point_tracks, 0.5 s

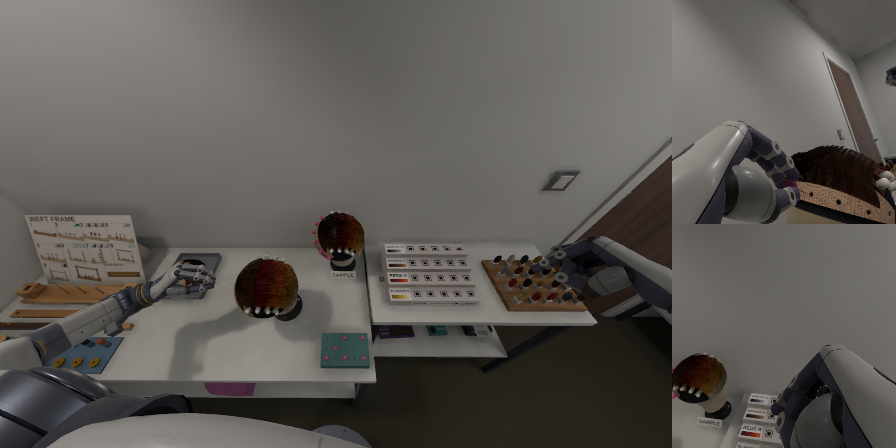R 366 81 400, -57 32 76, 18 -85 50, 0, tips 21 44 81, 18 48 125, 6 44 75, -10 40 66, -22 39 59. L -360 167 636, 89 21 40, -33 90 28, 3, tips 15 -38 125, 24 -56 126, 6 -56 125, -10 -43 56, -22 -42 51. Base. Head 13 44. Camera 858, 0 -72 -70
0: (649.8, 253.3, 0.309)
1: (541.8, 273.6, 0.395)
2: (538.7, 263.0, 0.405)
3: (0.021, 0.044, 0.081)
4: (0.018, 0.048, 0.125)
5: (0.006, 0.044, 0.075)
6: (-0.010, 0.040, 0.066)
7: (-0.022, 0.039, 0.059)
10: (156.9, 277.4, 0.588)
11: (207.4, 285.3, 0.639)
12: (208.8, 278.7, 0.633)
13: (0.015, -0.038, 0.125)
14: (0.024, -0.056, 0.126)
15: (0.006, -0.056, 0.125)
16: (-0.010, -0.043, 0.056)
17: (-0.022, -0.042, 0.051)
base: (0.000, 0.000, 0.000)
head: (0.233, 0.769)

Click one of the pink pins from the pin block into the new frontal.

0: (650.0, 253.4, 0.309)
1: (541.9, 273.7, 0.395)
2: (538.8, 263.0, 0.405)
4: (0.017, 0.048, 0.125)
5: (0.006, 0.043, 0.075)
10: (165.1, 276.4, 0.596)
11: (214.4, 283.7, 0.647)
12: (215.7, 278.0, 0.642)
13: (0.016, -0.048, 0.122)
14: (0.023, -0.050, 0.124)
15: (0.006, -0.052, 0.123)
17: (-0.021, -0.041, 0.052)
